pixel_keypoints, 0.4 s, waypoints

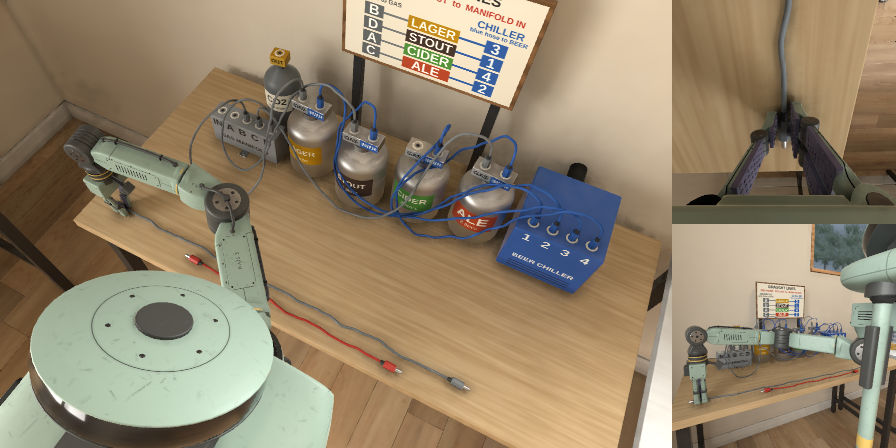R -564 -50 1373, -1 52 85, -49 74 -46, 15. Base. Camera 1950, 1 -52 -85

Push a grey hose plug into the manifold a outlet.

R265406458289432466286443473
